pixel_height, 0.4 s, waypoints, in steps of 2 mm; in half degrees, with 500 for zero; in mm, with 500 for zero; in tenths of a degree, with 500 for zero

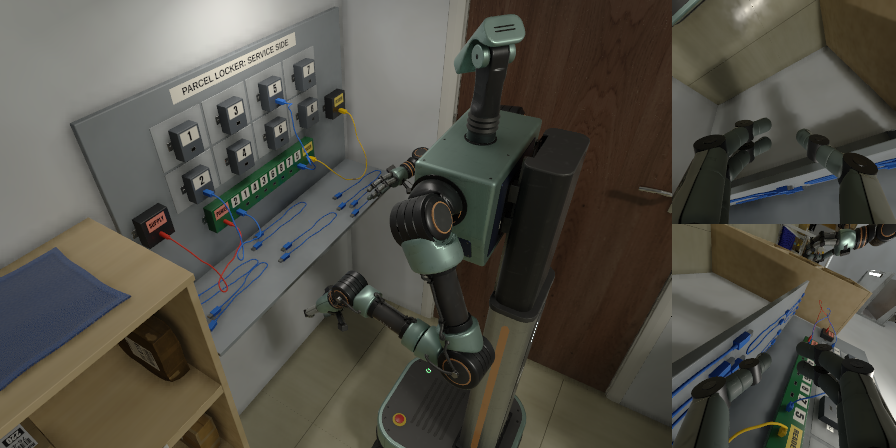R 78 949 1348, -81 21 -55, 12 -86 -50, 27, tips 0 -22 146, 12 21 147, -12 22 147. L -102 1046 906, -40 82 41, -87 -20 -45, 26, tips 0 22 145, 12 -22 147, -12 -21 146. Base. Camera 1849, -3 62 78, 100 5 0

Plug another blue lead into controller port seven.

R359194442550488489501t500500500i500500500m500500500 L318311401500500500500t500500500i500500500m500500500 B500500500
